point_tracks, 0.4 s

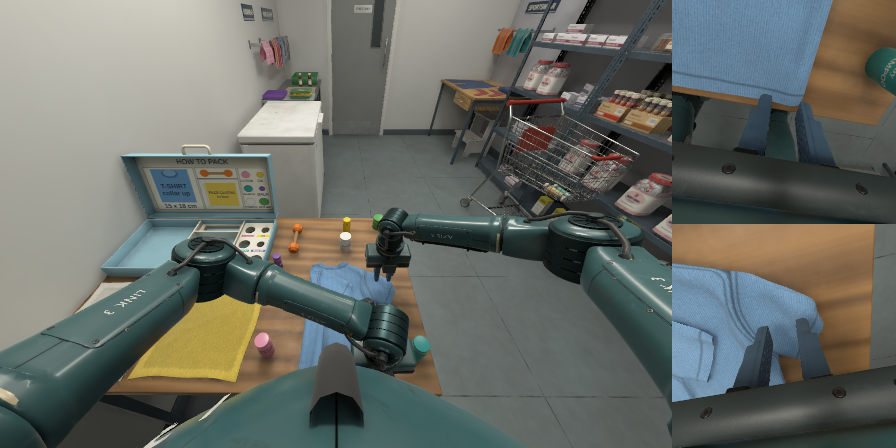R 137 154 658, 1 74 67, 100 0 -1, 24. L 91 314 477, 7 74 67, 100 -5 -5, 24. Base. Head 0 42. Camera 609, 0 -74 -67
0: (387.4, 248.5, 0.577)
1: (373.9, 275.5, 0.658)
2: (389.0, 275.5, 0.658)
10: (381.4, 350.5, 0.397)
11: (388.0, 370.3, 0.476)
12: (367.1, 370.7, 0.478)
base: (0.000, 0.000, 0.000)
head: (0.002, 0.732)

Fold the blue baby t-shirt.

0: (389.1, 256.4, 0.596)
1: (375.8, 282.2, 0.676)
2: (390.7, 282.2, 0.676)
10: (387.5, 357.5, 0.416)
11: (389.7, 375.7, 0.497)
12: (369.7, 375.7, 0.497)
